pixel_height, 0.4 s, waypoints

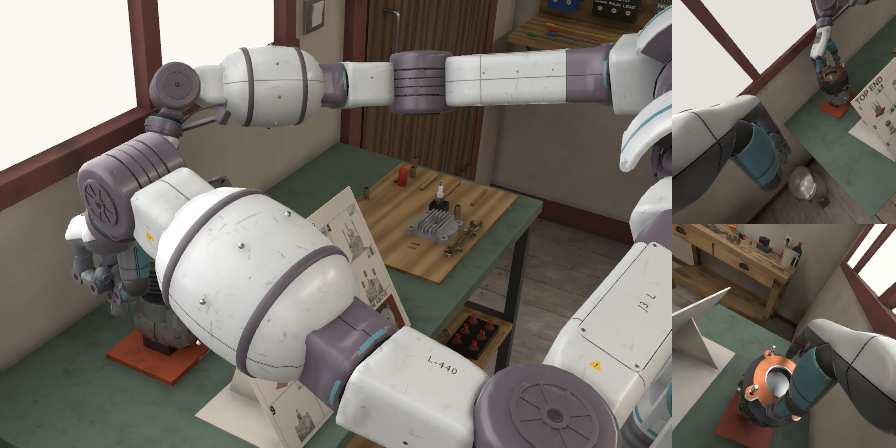R -274 797 1283, 11 99 -6, -50 0 -87, 58, tips 21 4 153, 21 112 155, 8 54 92. L -245 632 854, 0 100 0, 67 0 -74, 0, tips 30 -55 100, 26 -60 154, 8 -55 93. Base. Camera 1038, 2 51 86, 100 -3 0

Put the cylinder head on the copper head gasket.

R161232244500500500483t500515500i501485500m500500497 L115305406t500500500i500500500m500500500 B500500500
